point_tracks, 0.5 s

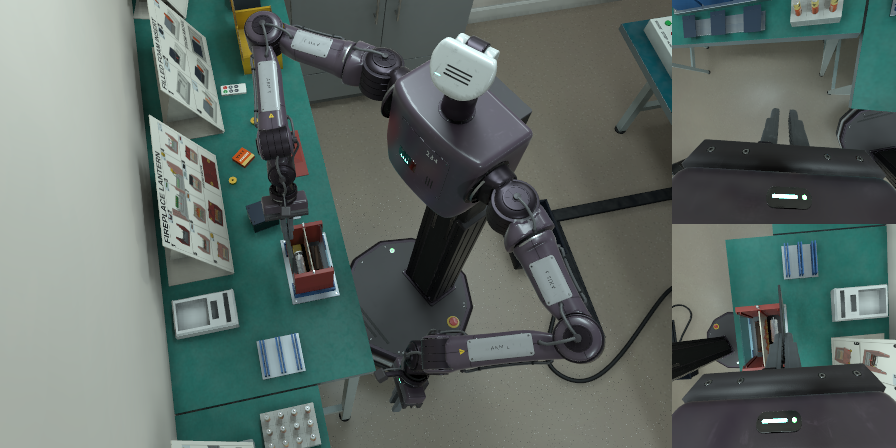R -126 27 1660, 3 76 65, -98 16 -15, 2. L 148 442 1564, -24 71 67, -19 -71 68, 13. Base. Camera 1748, 2 -45 -89
0: (283.2, 197.3, 1.582)
1: (291.1, 232.7, 1.661)
2: (282.8, 234.1, 1.658)
10: (410.2, 376.0, 1.484)
11: (393.2, 396.5, 1.575)
12: (396.5, 408.6, 1.553)
base: (0.000, 0.000, 0.000)

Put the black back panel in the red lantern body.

0: (282.8, 194.7, 1.585)
1: (292.0, 230.3, 1.664)
2: (284.5, 231.7, 1.661)
10: (410.1, 376.7, 1.484)
11: (393.1, 397.1, 1.575)
12: (396.4, 409.2, 1.553)
